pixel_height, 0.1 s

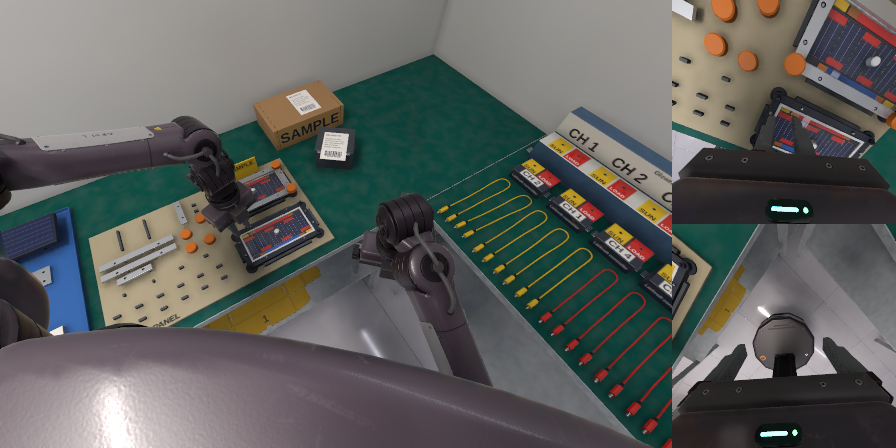R 102 579 235, 0 100 0, 98 0 -21, 110. L -243 649 387, -1 100 0, 61 0 79, 24. Camera 721, 0 85 52, 100 0 0

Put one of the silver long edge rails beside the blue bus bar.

R384272142500500500500 L218229071500472500500
